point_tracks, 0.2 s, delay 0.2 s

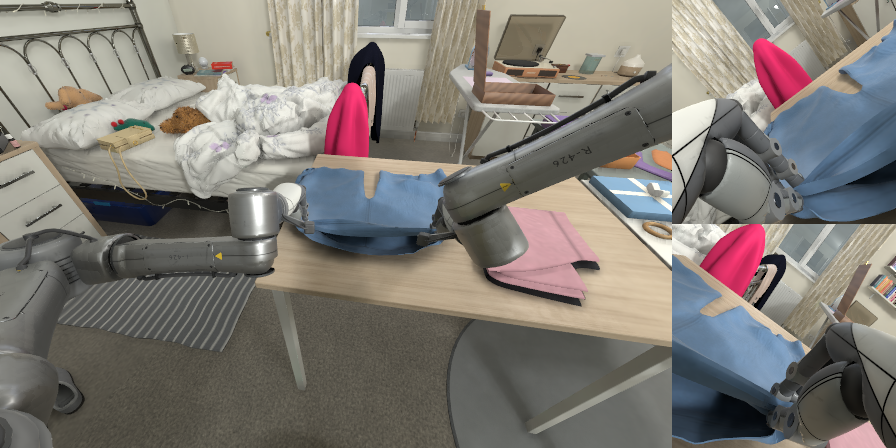R 238 19 615, 6 48 88, 15 -87 46, 0, tips 18 45 133, 26 54 136, 7 55 134, -11 51 132. L -88 -14 657, 6 48 87, -16 87 -47, 0, tips 16 -38 135, 26 -55 136, 4 -55 137, -11 -51 132. Base. Camera 1256, 0 -76 -65
0: (454.0, 203.3, 0.510)
1: (437.0, 235.0, 0.610)
2: (436.8, 227.4, 0.619)
3: (0.018, 0.045, 0.133)
4: (0.026, 0.054, 0.136)
5: (0.007, 0.055, 0.134)
6: (-0.011, 0.051, 0.132)
10: (289.7, 189.0, 0.552)
11: (298.8, 221.1, 0.652)
12: (300.6, 214.2, 0.662)
13: (0.016, -0.038, 0.135)
14: (0.026, -0.055, 0.136)
15: (0.004, -0.055, 0.137)
16: (-0.011, -0.051, 0.132)
base: (0.000, 0.000, 0.000)

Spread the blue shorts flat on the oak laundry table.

0: (452.3, 213.7, 0.511)
1: (436.2, 249.1, 0.603)
2: (435.7, 241.7, 0.614)
3: (0.021, 0.077, 0.116)
4: (0.019, 0.033, 0.125)
5: (0.006, 0.046, 0.129)
6: (-0.011, 0.052, 0.132)
10: (288.6, 198.4, 0.553)
11: (296.5, 233.6, 0.645)
12: (298.5, 226.9, 0.657)
13: (0.021, -0.076, 0.117)
14: (0.019, -0.032, 0.124)
15: (0.006, -0.040, 0.129)
16: (-0.011, -0.052, 0.131)
